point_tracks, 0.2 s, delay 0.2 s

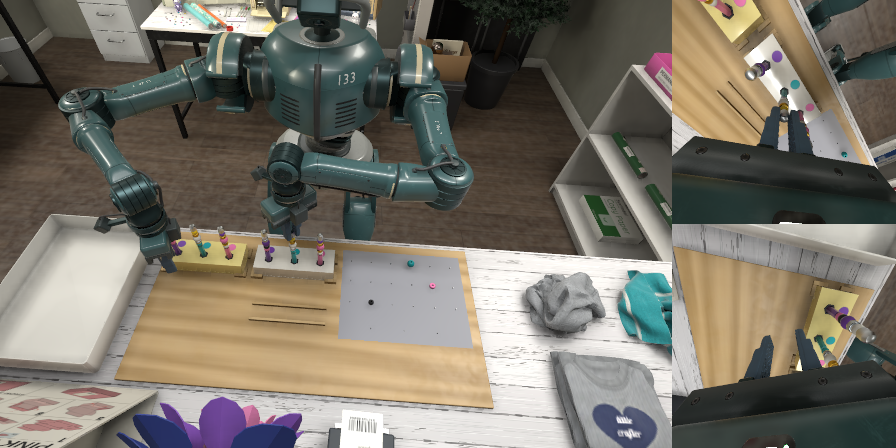R -366 80 833, -3 63 77, -34 -73 59, 32. L -101 19 862, -4 63 78, 78 -46 42, 13. Base. Camera 1647, 3 -63 -77
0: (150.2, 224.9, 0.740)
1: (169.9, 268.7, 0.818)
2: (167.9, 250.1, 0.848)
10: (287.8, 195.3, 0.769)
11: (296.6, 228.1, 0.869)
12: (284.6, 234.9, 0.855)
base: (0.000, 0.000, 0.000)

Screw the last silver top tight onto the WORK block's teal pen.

0: (150.2, 225.0, 0.740)
1: (169.9, 268.8, 0.818)
2: (167.8, 250.2, 0.848)
10: (287.8, 196.2, 0.770)
11: (296.8, 233.7, 0.861)
12: (284.8, 230.7, 0.865)
